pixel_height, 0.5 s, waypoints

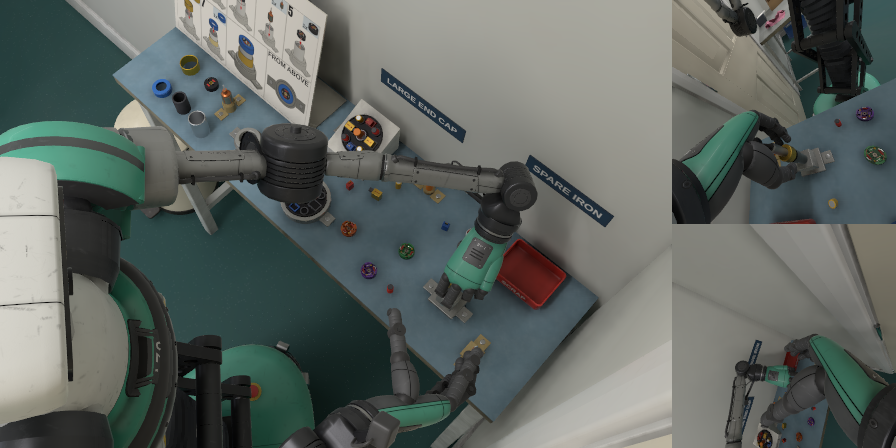R 95 788 203, 24 22 95, 84 44 -32, 96, tips 15 -12 123, 21 106 124, 4 106 125, -13 107 122, -28 104 102. L 169 1059 370, 0 100 0, 54 0 84, 33, tips 15 -23 124, 23 -70 126, 6 -71 125, -10 -40 66, -21 -39 59. Base. Camera 1166, -3 91 41, 100 3 0

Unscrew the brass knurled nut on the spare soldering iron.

R434338378 L454281107500500500482t500491501i500511500m500510500r500500500l501501499 B500500500
